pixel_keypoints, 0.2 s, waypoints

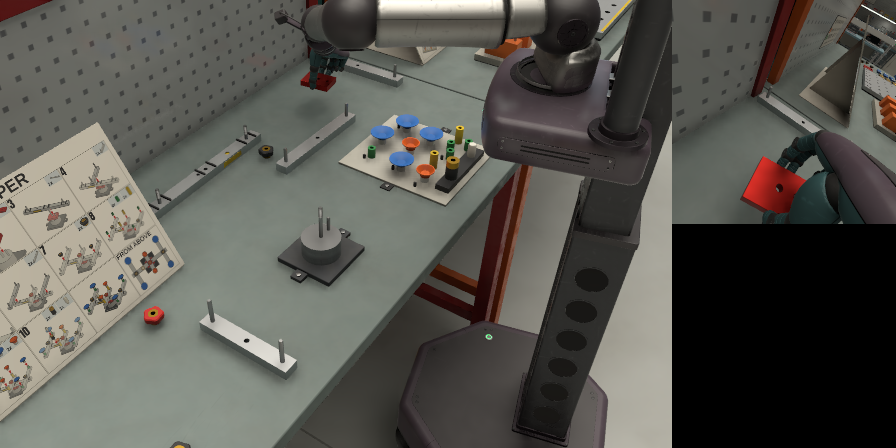R -41 -357 1690, -19 68 71, 42 -60 69, 49, tips 15 14 124, 23 78 125, 6 78 125, -10 43 56, -22 42 51. Base. Camera 909, 0 -76 -65

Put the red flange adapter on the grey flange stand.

R492225460480302462486285458t501521496i499489498m500489498r500500500l500500500 B500500500
